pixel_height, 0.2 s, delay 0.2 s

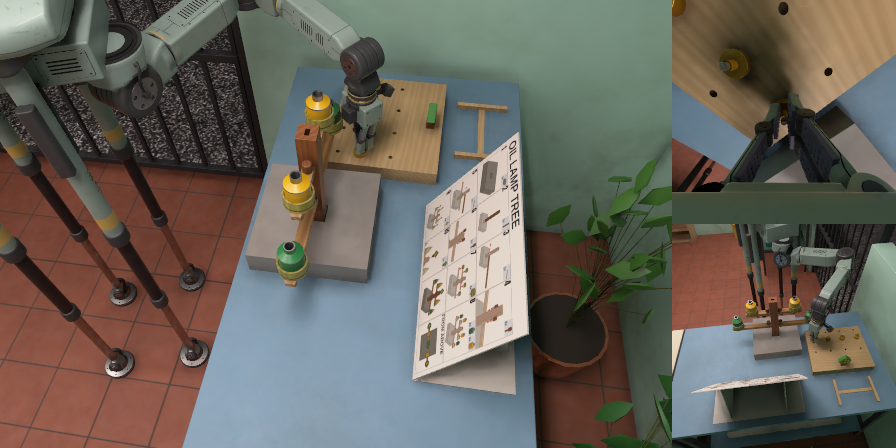R 29 960 916, 0 100 0, 59 0 -81, 9. Base. Camera 1033, -3 82 58, 100 4 0

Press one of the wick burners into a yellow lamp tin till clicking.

R361136093500500500491 B500500500
